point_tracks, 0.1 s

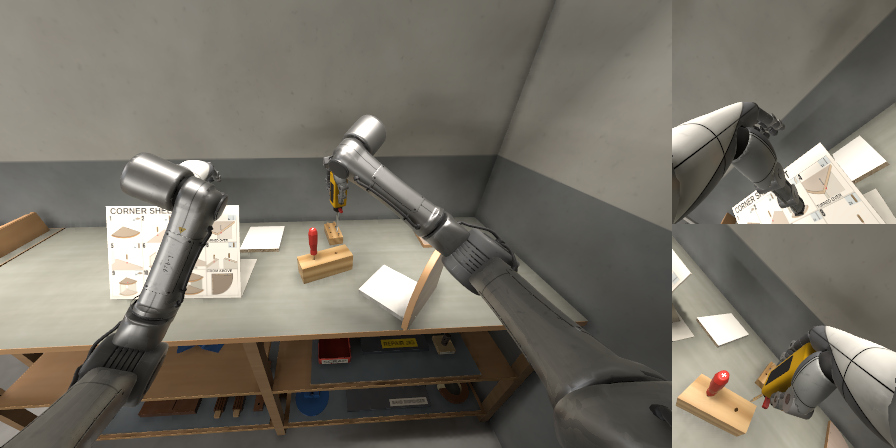R 2 -87 704, -2 78 63, -38 -59 71, 35, tips 14 23 133, 25 74 135, 8 75 135, -12 71 131. L -330 -72 607, -23 45 86, 6 89 -45, 104, tips 9 10 133, 25 -112 135, 6 -113 135, -11 -113 131. Base. Head -7 32. Camera 611, 0 -84 -54
0: (336.6, 156.8, 0.628)
1: (339.3, 199.1, 0.684)
2: (332.3, 190.1, 0.723)
3: (0.014, 0.023, 0.133)
4: (0.025, 0.074, 0.135)
5: (0.008, 0.075, 0.135)
6: (-0.012, 0.071, 0.131)
10: (196.5, 165.0, 0.504)
11: (204.8, 216.2, 0.579)
12: (213.6, 176.8, 0.635)
13: (0.009, 0.010, 0.133)
14: (0.025, -0.112, 0.135)
15: (0.006, -0.113, 0.135)
16: (-0.011, -0.113, 0.131)
base: (0.000, 0.000, 0.000)
head: (-0.114, 0.560)

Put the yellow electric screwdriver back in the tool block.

0: (333.2, 168.6, 0.665)
1: (335.7, 207.7, 0.719)
2: (331.0, 201.7, 0.749)
3: (0.019, 0.071, 0.113)
4: (0.022, 0.044, 0.123)
5: (0.006, 0.058, 0.129)
6: (-0.012, 0.063, 0.128)
10: (196.5, 165.1, 0.504)
11: (204.8, 216.3, 0.579)
12: (213.5, 176.9, 0.635)
13: (0.008, 0.010, 0.133)
15: (0.007, -0.113, 0.135)
base: (0.000, 0.000, 0.001)
